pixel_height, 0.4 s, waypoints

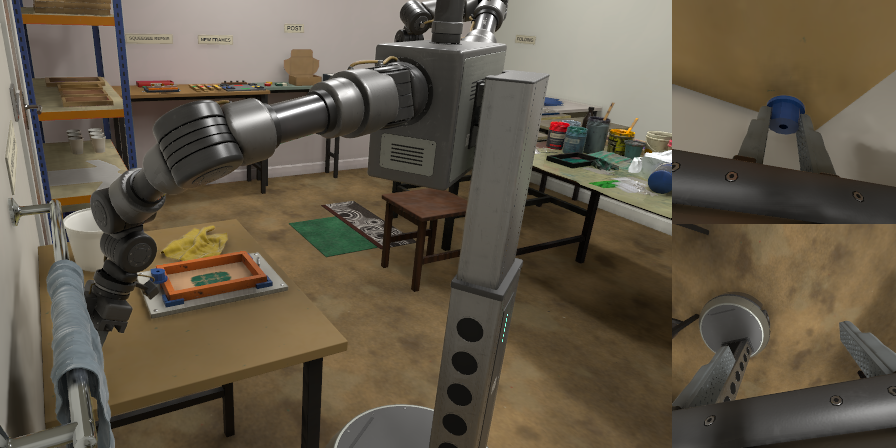R 232 301 1770, 0 100 0, 49 0 87, 110. L -416 589 793, -35 89 -29, 64 0 -77, 28. Base. Camera 643, 2 37 93, 100 -4 0

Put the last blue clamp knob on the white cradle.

R402108341500500500500 L119312099500500500472 B500500500
